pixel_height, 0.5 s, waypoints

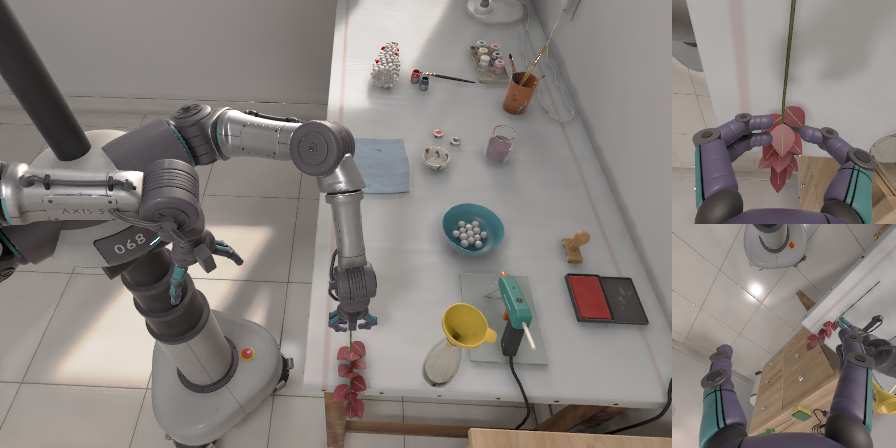R -179 546 319, 0 100 0, 74 0 67, 83, tips 0 -50 96, 8 49 97, -8 49 97. L 33 817 364, 0 100 -2, 100 0 -4, 20, tips 0 18 84, 8 -13 84, -8 -13 84. Camera 869, 0 80 60, 100 0 0

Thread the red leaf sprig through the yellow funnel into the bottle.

R206276323 L350327048502501500497t500497500i500500501m500500500
